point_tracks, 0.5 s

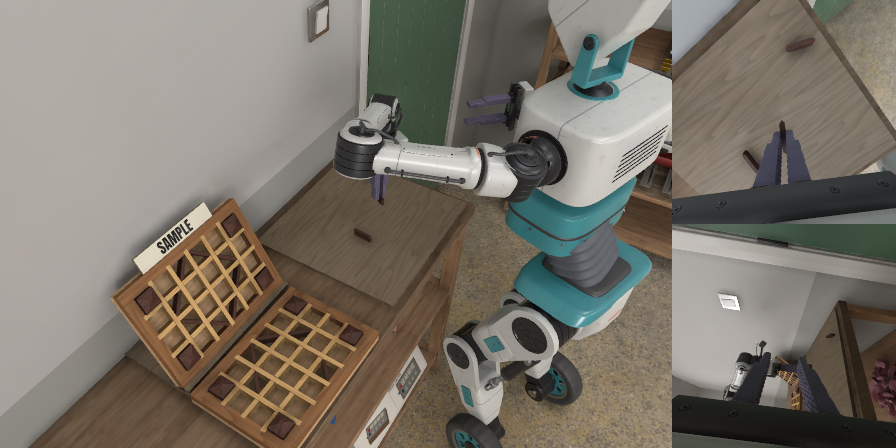R 370 -306 1610, -97 16 -18, 0 73 68, 45. L 112 -81 1536, 1 73 68, 89 -32 33, 8. Base. Camera 1070, 0 -73 -68
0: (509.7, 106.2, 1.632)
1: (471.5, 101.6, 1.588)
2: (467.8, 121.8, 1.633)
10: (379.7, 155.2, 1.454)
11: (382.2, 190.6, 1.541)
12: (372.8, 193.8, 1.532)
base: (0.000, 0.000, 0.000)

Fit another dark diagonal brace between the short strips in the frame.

0: (509.7, 106.2, 1.631)
1: (471.5, 101.6, 1.588)
2: (467.7, 121.8, 1.632)
10: (365.5, 182.1, 1.365)
11: (367.8, 218.9, 1.450)
12: (360.4, 221.1, 1.444)
